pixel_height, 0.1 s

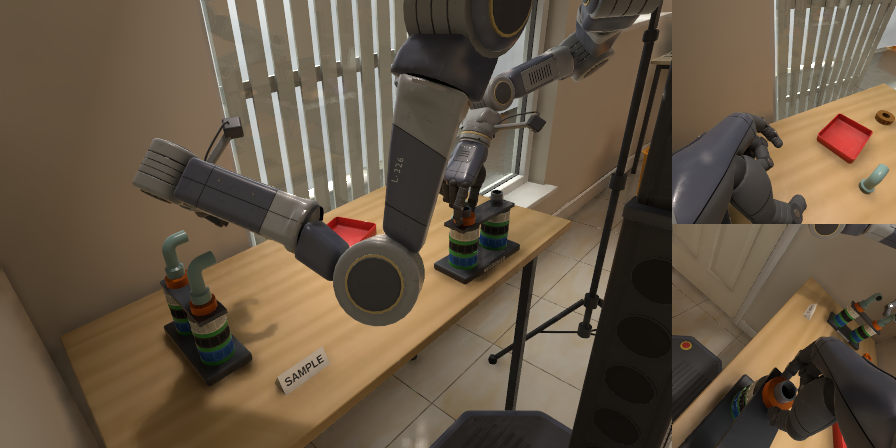R 219 402 764, 0 100 -1, -66 -1 -75, 20, tips 13 23 124, 14 70 125, 7 45 63, -11 43 56, -22 42 51. L -173 332 683, 52 80 31, 51 0 -86, 43, tips 15 -7 120, 15 -86 120, 6 -43 74, -10 -40 66, -21 -39 60. Base. Camera 534, -4 46 89, 100 9 0

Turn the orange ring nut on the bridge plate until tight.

R464216124500500499485t505531490i506470489m500500500r500500500l501499501 L256217202500500500501t500499499m500500500r500500500l500500500 B500500500
